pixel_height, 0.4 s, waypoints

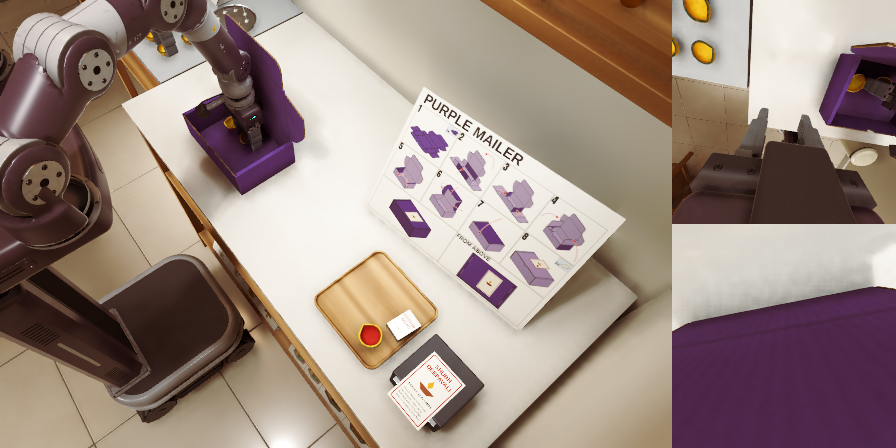R -220 892 755, 0 100 -1, 62 -1 -78, 55. L -405 740 908, 0 100 0, 62 0 -78, 44. Base. Camera 917, -1 87 49, 100 1 0

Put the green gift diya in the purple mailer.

R247133037 L164043177 B500500500
